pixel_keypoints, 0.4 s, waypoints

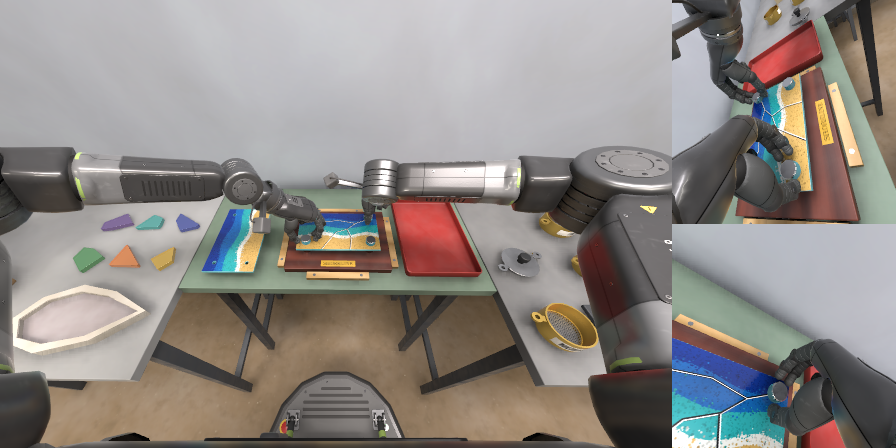R 93 -26 634, 0 67 75, 22 -73 65, 31, tips 15 24 124, 24 70 126, 6 69 125, -10 41 66, -22 39 60. L -77 34 580, -1 67 75, -94 25 -24, 31, tips 15 -24 124, 24 -70 126, 6 -70 125, -10 -40 66, -22 -39 60. Base. Head 0 46. Camera 526, 0 -66 -75

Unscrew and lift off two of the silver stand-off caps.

R537434499523491506539478493t500499500i500500500m500500500r500500499l500500500 L463468500459514522480522480t500500499i500501500m500499500r500500500l500500500 B500500500
